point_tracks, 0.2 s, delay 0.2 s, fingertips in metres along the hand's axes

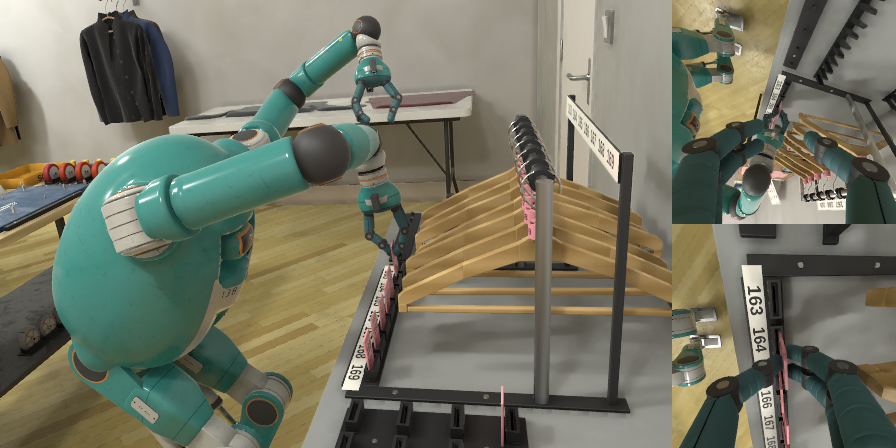R 121 50 1265, 28 92 28, 94 -19 -29, 0, tips 0 -8 145, 12 7 146, -12 8 147. L 102 -255 1419, 11 97 -23, 99 -11 2, 42, tips 0 30 145, 12 -29 147, -12 -29 146. Base. Camera 547, -10 -94 -33
0: (377.2, 194.1, 1.231)
1: (387.0, 247.4, 1.268)
2: (396.1, 245.7, 1.262)
3 thumb: (0.000, -0.008, 0.145)
4 index: (0.012, 0.007, 0.146)
5 middle: (-0.012, 0.008, 0.147)
10: (371.1, 71.3, 1.447)
11: (390.1, 115.3, 1.420)
12: (364.6, 118.0, 1.419)
13 thumb: (0.000, 0.030, 0.145)
14 index: (0.012, -0.029, 0.147)
15 middle: (-0.012, -0.029, 0.146)
base: (0.000, 0.000, 0.000)

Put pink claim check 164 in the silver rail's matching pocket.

0: (377.4, 199.6, 1.232)
1: (386.9, 252.4, 1.270)
2: (395.9, 250.8, 1.264)
3 thumb: (0.000, 0.003, 0.140)
4 index: (0.012, -0.001, 0.143)
5 middle: (-0.012, -0.001, 0.143)
10: (371.2, 71.3, 1.447)
11: (390.0, 115.3, 1.420)
12: (364.7, 118.0, 1.419)
14 index: (0.012, -0.028, 0.147)
